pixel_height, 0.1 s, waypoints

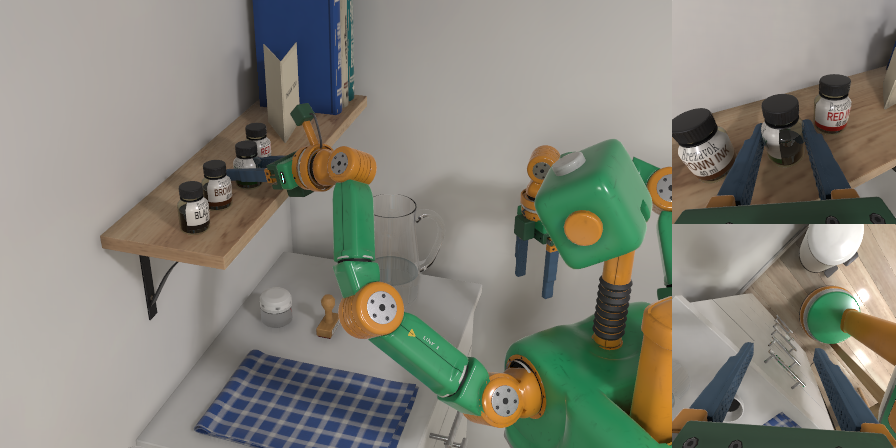R 335 875 1351, 1 100 -1, 41 -1 -91, 72. L -158 604 1273, -74 29 61, 64 0 77, 42. Camera 1021, -1 49 87, 100 2 0

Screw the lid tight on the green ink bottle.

R533279146500499500500 L245171412500501500491
